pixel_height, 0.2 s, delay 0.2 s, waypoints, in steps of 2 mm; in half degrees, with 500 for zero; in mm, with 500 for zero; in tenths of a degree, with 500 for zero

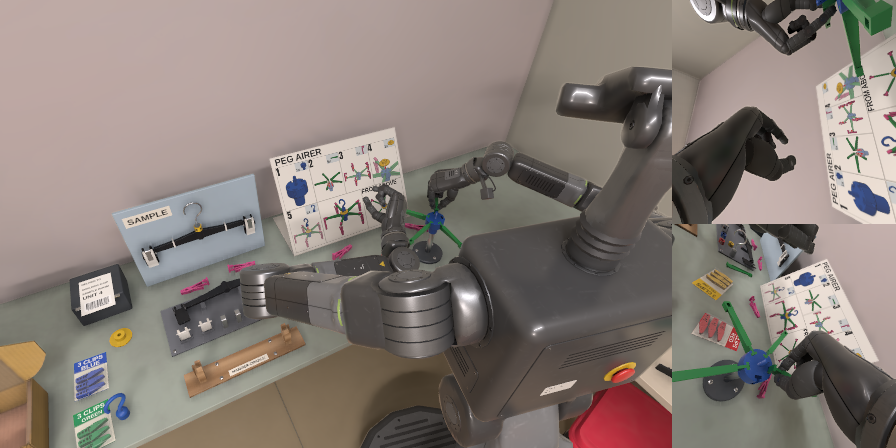R 297 748 881, -4 99 17, -98 -7 19, 0, tips 16 39 123, 17 51 125, 7 45 63, -10 43 56, -22 42 51. L 102 650 804, -65 2 76, -67 46 -58, 10, tips 15 -29 124, 15 -65 126, 6 -43 74, -10 -40 66, -21 -39 60. Base. Camera 1709, 1 68 73, 100 -1 0

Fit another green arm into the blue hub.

R435204482510499497500t506528487i506473486m500500500r500500500l501499500 L371194530500500499499t500499500i500500500m500500499r500500500l500500500 B500500500
